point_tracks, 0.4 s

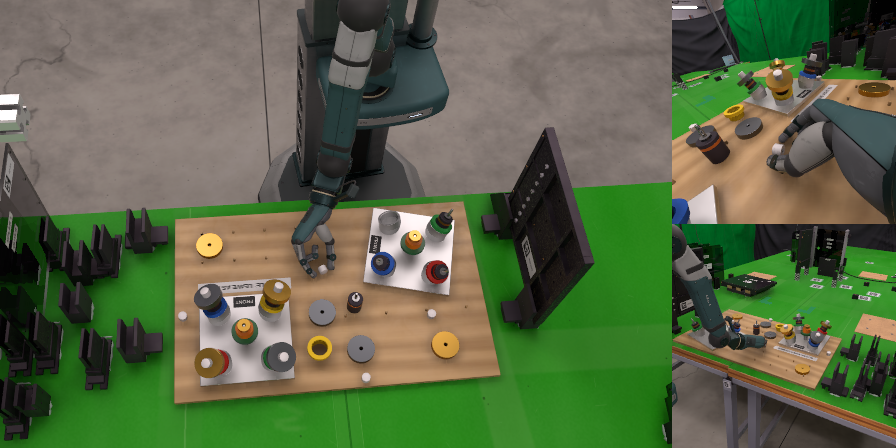R -32 97 1568, 33 92 19, -89 37 -26, 14, tips 16 27 124, 15 68 126, 6 43 73. Base. Camera 1448, 6 -48 -88
0: (301.9, 216.5, 1.545)
1: (327.4, 264.1, 1.572)
2: (313.4, 270.2, 1.563)
3: (0.016, 0.027, 0.124)
4: (0.015, 0.068, 0.126)
5: (0.006, 0.043, 0.073)
base: (0.000, 0.000, 0.000)

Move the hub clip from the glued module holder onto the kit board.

0: (302.0, 215.3, 1.546)
1: (327.7, 262.8, 1.574)
2: (313.3, 269.1, 1.565)
3: (0.015, 0.025, 0.124)
5: (0.006, 0.043, 0.074)
